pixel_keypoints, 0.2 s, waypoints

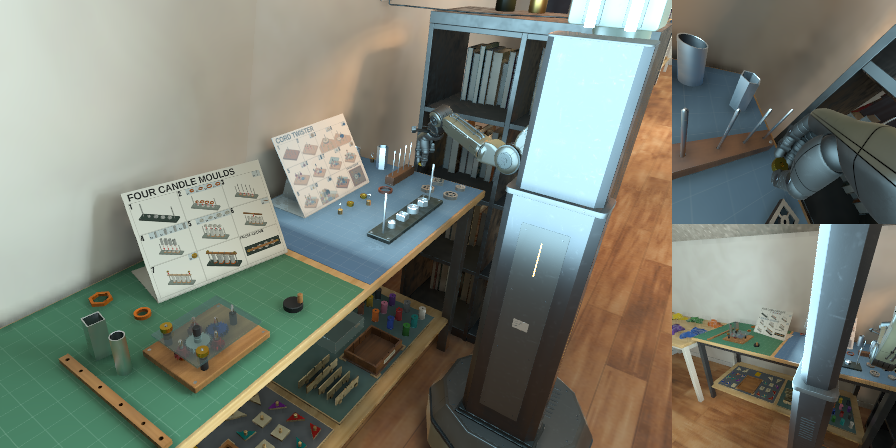R 363 -264 2071, -3 88 48, -5 -48 87, 16, tips 20 39 148, 32 74 150, 8 74 149, -13 51 67. Base. Camera 821, 3 -88 -47

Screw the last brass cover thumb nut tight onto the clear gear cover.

R589362495587404498585402491t503526491i497485495m499486494r500499500 B500500499
